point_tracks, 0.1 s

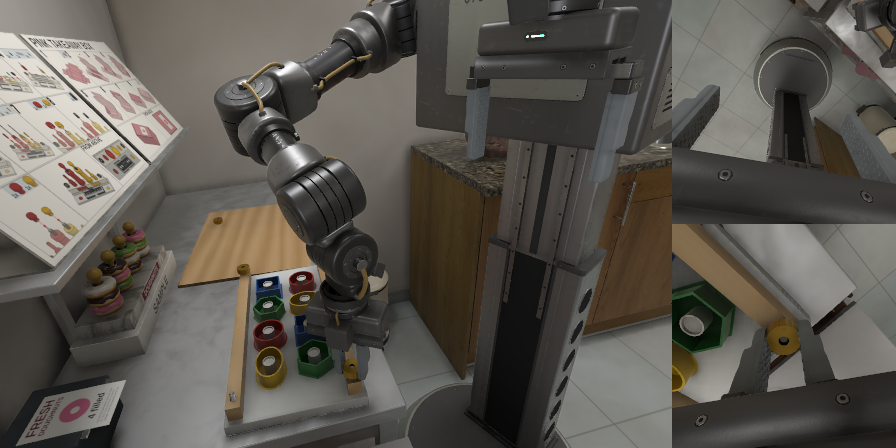R 25 221 555, 8 90 43, 93 9 -36, 25. L 193 -68 356, 8 90 44, -61 -30 73, 110. Base. Camera 506, -8 -90 -44
0: (345.3, 303.8, 0.503)
1: (337.2, 362.5, 0.564)
2: (364.9, 369.2, 0.547)
10: (551.5, 15.6, 0.303)
11: (471.4, 145.3, 0.403)
12: (606.1, 166.9, 0.308)
base: (0.000, 0.000, 0.000)

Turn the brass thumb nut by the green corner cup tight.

0: (345.6, 303.2, 0.504)
1: (345.1, 363.6, 0.560)
2: (357.2, 366.7, 0.553)
10: (551.4, 15.5, 0.304)
11: (471.4, 145.2, 0.404)
12: (605.9, 166.6, 0.308)
